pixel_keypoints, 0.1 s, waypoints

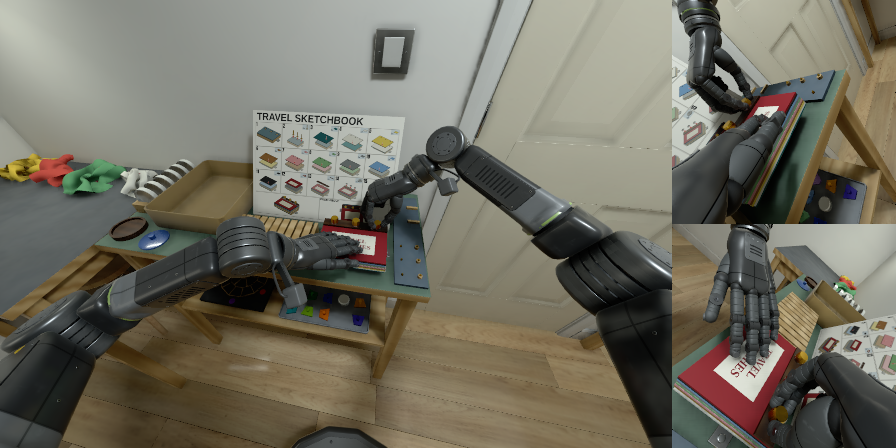R 105 -4 561, -5 74 67, -99 -10 3, 10, tips 15 33 124, 24 58 125, 6 59 125, -10 40 63, -21 39 57. L -25 118 500, 10 67 74, -77 52 -37, 30, tips 56 -104 75, 27 -143 96, 5 -153 102, -18 -145 98, -40 -123 85. Base. Head 4 33. Camera 1259, -1 -73 -68

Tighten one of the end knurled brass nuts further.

R551434500545498498538494503t502517494i498491497m500490496r500500498l500500499 L481532523481590515494576508t500500500i500499500m500520518r500501501l500501501 B500500500 E500501
